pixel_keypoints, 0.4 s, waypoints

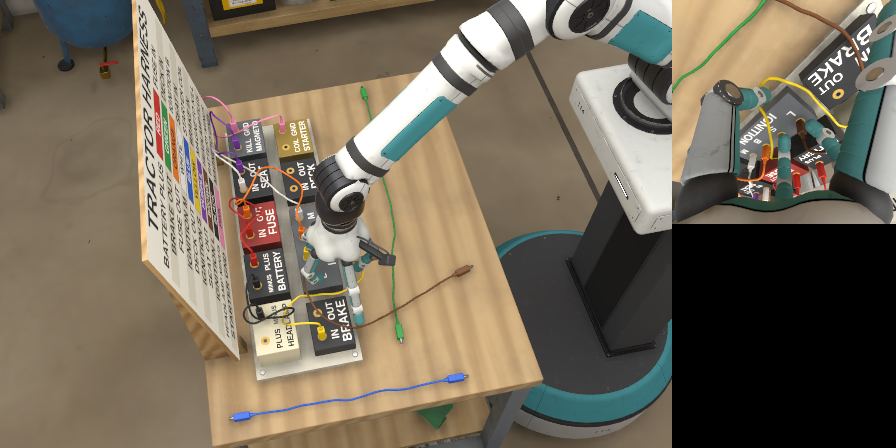R 1 75 1257, -3 55 84, -100 0 -3, 59, tips 0 -38 147, 113 -37 129, 22 31 147, -22 31 146, -113 -36 129. Base. Camera 1171, -5 -55 -84

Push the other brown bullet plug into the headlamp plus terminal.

R500477455529529456494539461t500509500i500500500m496493500r504493501l500500501 B500500500
